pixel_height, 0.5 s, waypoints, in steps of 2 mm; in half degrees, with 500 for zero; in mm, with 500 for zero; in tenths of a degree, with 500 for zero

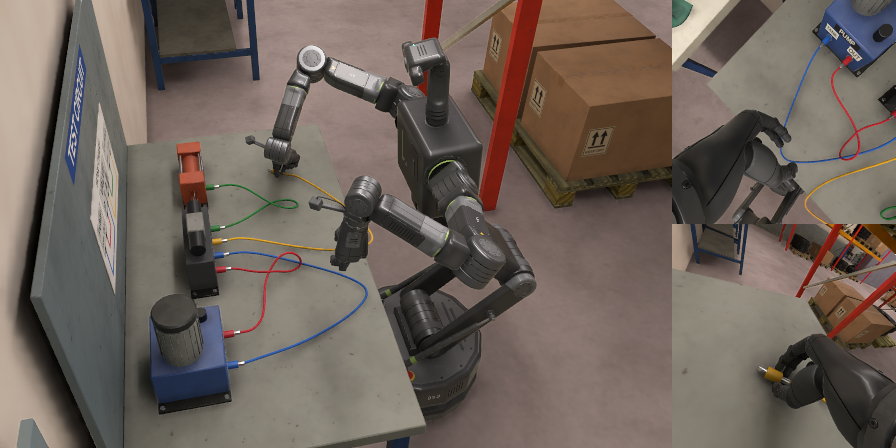R -177 1398 1805, -18 97 13, 37 -6 93, 14, tips 15 30 124, 23 60 125, 6 58 125, -10 40 66, -21 39 60. L 16 1152 1180, -18 72 66, 3 -67 74, 32, tips 15 -23 124, 24 -70 126, 6 -70 125, -10 -41 66, -21 -39 59. Base. Camera 2264, 1 67 74, 100 -1 0

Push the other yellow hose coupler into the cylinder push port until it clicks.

R275156461499488500486t501514496i499492498m500494497r500500495l501501495 L336247556500500500501t500500500i500500500m501500500r500500499l500500500 B500499500
